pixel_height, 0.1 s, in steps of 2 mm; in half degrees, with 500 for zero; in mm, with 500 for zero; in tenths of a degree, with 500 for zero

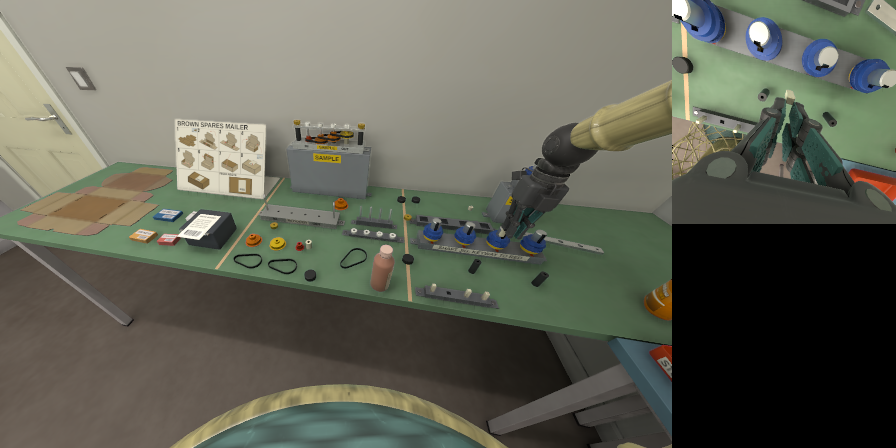R 488 410 462, -1 100 -1, 98 1 -19, 8. Base. Camera 1455, 0 65 76, 100 0 0

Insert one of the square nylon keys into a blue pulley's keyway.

R520220525500500499498 B500500500
